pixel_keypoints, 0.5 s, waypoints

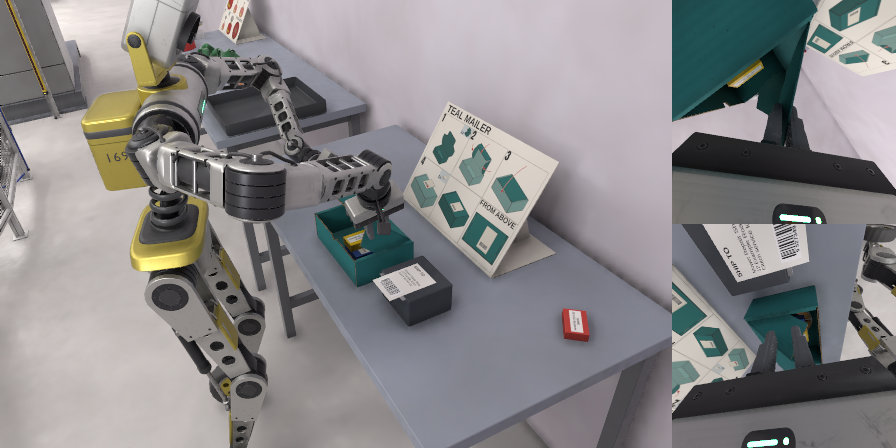R 89 14 1149, 11 55 83, -90 40 -14, 22. L 30 -83 1343, 65 58 -49, 55 -81 -23, 8. Base. Camera 830, -8 -82 -56

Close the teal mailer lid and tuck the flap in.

R530371507553429493522450484 L481414500514447502509456500 B500500500
